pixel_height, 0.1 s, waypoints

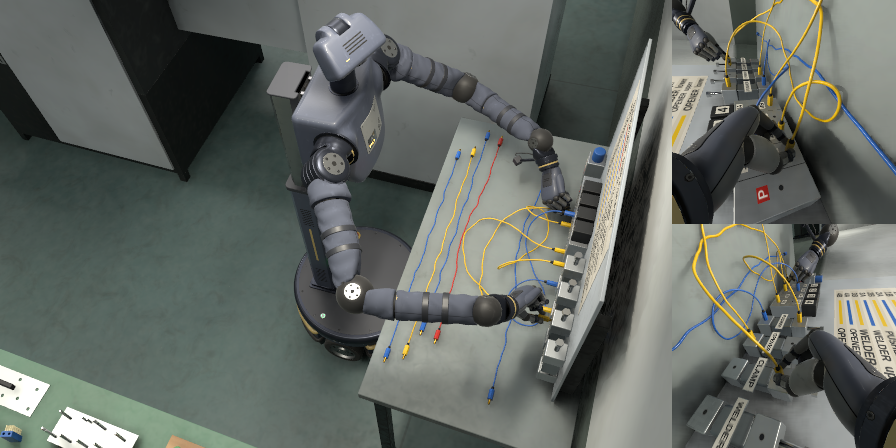R 356 1532 735, 65 72 -25, 36 0 93, 1, tips 16 36 124, 16 58 126, 7 45 63, -10 43 56, -22 41 51. L 517 1637 1128, 65 70 -31, 43 0 90, 0, tips 17 -36 124, 16 -58 126, 7 -44 63, -10 -43 56, -22 -42 51. Base. Camera 1689, -9 82 56, 99 11 0

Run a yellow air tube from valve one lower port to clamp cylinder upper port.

R542316155500500500499t503525490i505475489m500500500r500500500l500500500 L569210050500499500499t501477490i505525489m500500500r499499499l500500500 B500500500
